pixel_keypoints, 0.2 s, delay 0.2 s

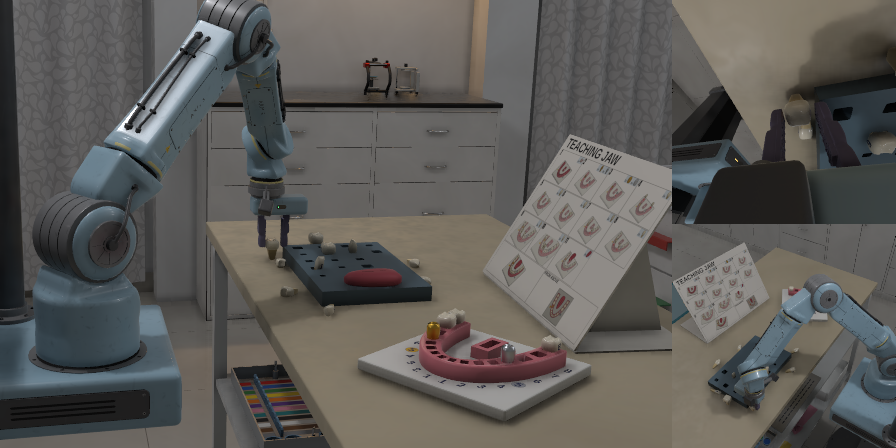R -136 31 1847, -5 97 23, 96 -2 28, 31. Base. Camera 494, 3 -97 -23

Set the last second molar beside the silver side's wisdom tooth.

R431431500419523501439522499 B500500500
